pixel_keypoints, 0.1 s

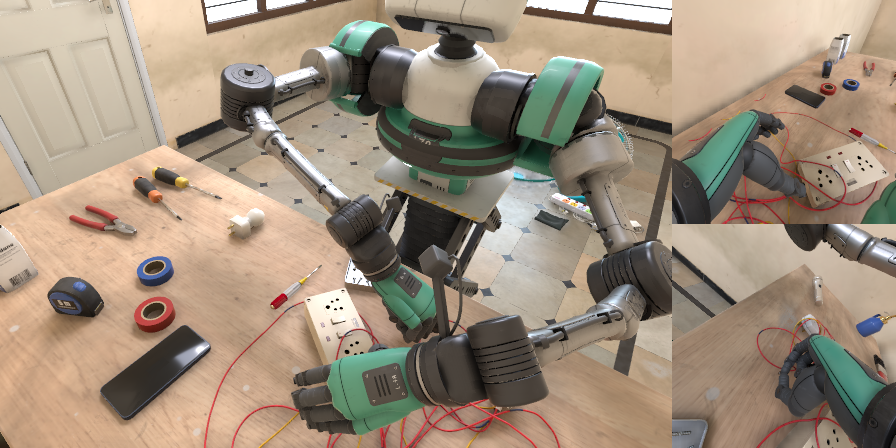R 121 174 655, -1 78 63, 86 33 -39, 0, tips 18 39 106, 19 53 107, 7 45 65, -10 42 58, -21 41 53. L 7 187 508, -21 31 93, 94 -21 28, 92, tips 15 7 124, 21 -101 125, 4 -100 125, -12 -101 121, -28 -100 105. Camera 562, 1 -78 -63

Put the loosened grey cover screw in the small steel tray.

R583578496566650498580659495t500504498i501496498m500500500r500499500l500500500 L531724500t500500500i500500500m500500500r500500500l500500501
